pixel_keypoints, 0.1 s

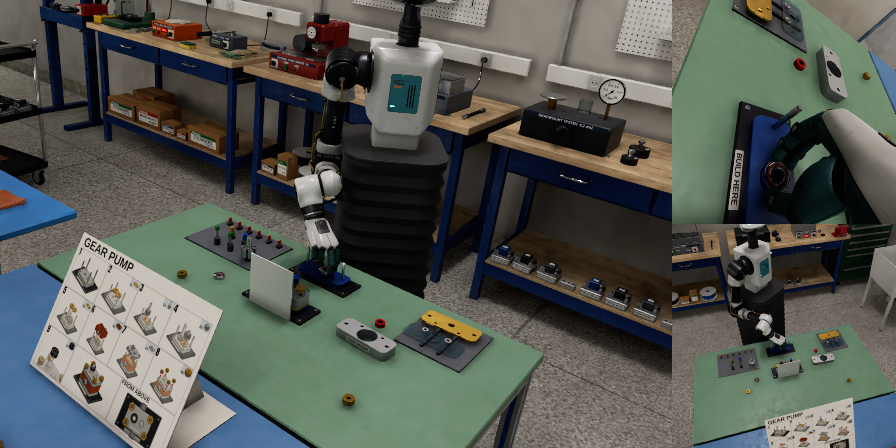R -31 120 1774, -9 91 41, 50 40 -77, 26, tips 15 27 124, 24 68 126, 6 67 125, -10 43 56, -22 42 51. Base. Camera 905, 9 -90 -43

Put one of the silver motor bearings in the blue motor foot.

R492504500485559497491567503t500501500i500499500m500499500r500500500l500500500 B500500500
